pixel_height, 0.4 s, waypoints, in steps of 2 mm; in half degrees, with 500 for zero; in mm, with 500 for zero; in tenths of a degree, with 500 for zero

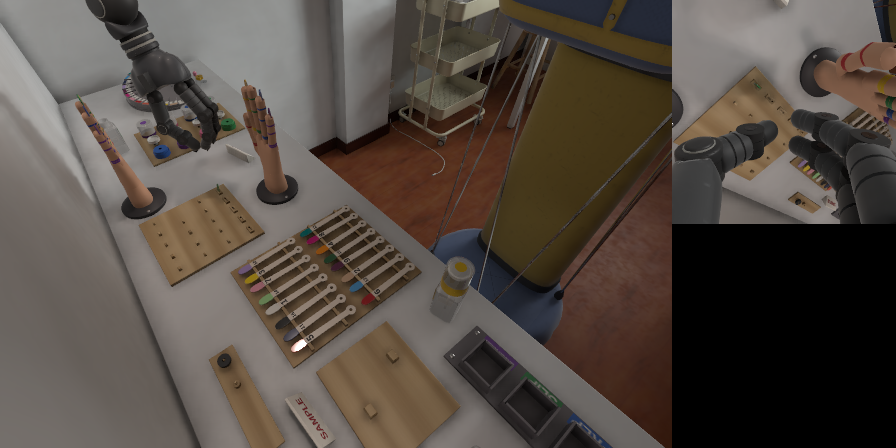R -310 419 618, 29 94 -18, 95 -30 -6, 12, tips 0 -18 177, 15 16 178, -15 16 178. Base. Camera 1365, -4 75 66, 100 5 0

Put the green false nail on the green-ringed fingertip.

R211180415495511496501t500499499i500500500m500500500 B500500500
